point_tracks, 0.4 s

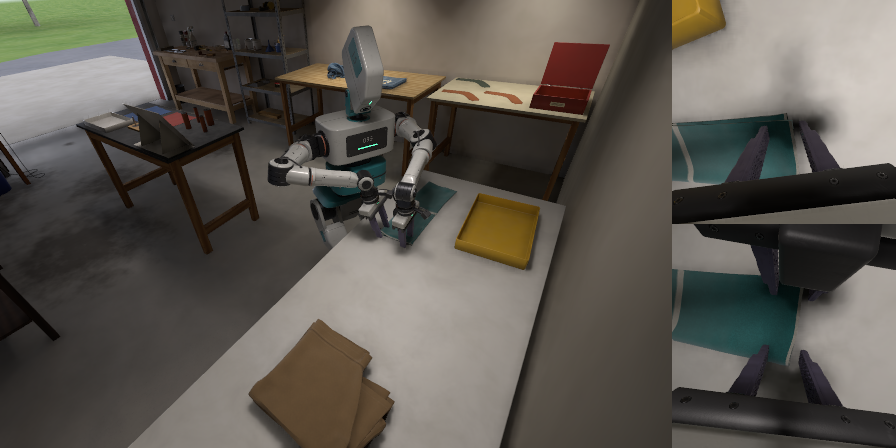R 193 24 1347, 35 71 62, -55 69 -47, 50. L 280 60 1297, 18 65 74, -56 68 -47, 50. Base. Camera 872, -5 -79 -61
0: (373.7, 207.3, 1.273)
1: (385.8, 222.9, 1.364)
2: (377.5, 234.7, 1.331)
10: (405.0, 217.9, 1.208)
11: (401.5, 244.3, 1.280)
12: (409.6, 231.8, 1.313)
base: (0.000, 0.000, 0.000)

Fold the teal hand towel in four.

0: (374.1, 208.1, 1.278)
1: (386.0, 223.9, 1.369)
2: (377.8, 235.5, 1.335)
10: (404.9, 218.8, 1.214)
11: (401.5, 245.3, 1.284)
12: (409.5, 232.9, 1.318)
